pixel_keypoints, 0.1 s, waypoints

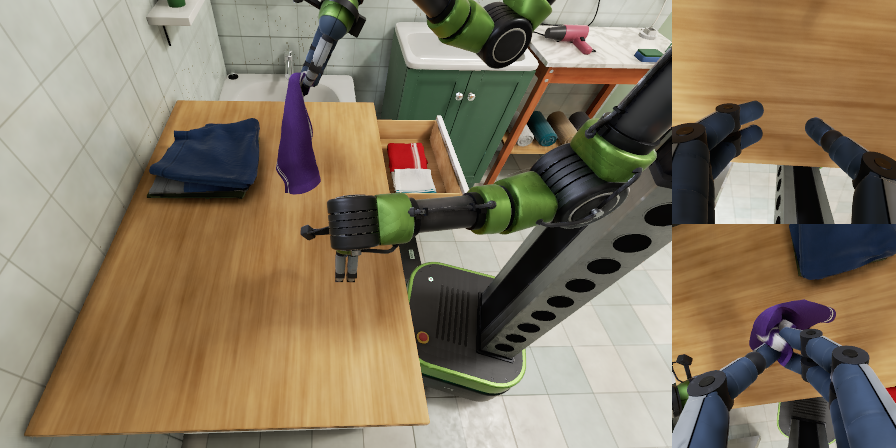R -48 -279 649, -44 60 67, 8 -71 70, 0, tips 0 -10 146, 12 4 147, -12 4 146. L 17 82 718, -3 62 78, -1 -78 62, 36, tips 0 27 146, 12 -26 147, -12 -26 147. Base. Camera 1564, 3 -62 -78

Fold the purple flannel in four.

R501183499473282499474276499t500525486i500482490m500482491 L511503501507538503508576498t500500500i500500500m500499500 B500500500
